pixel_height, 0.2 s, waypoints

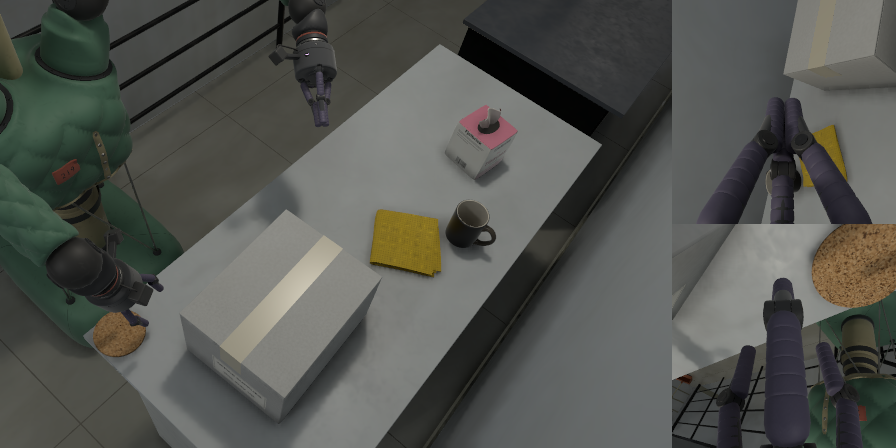R -227 1016 471, 23 95 21, -70 31 -65, 67. L 84 800 773, 17 34 -92, -88 48 1, 2. Camera 1124, 11 83 55, 99 -14 0

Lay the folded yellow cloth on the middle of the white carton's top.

R141301109500499500500 L339139285504489502540
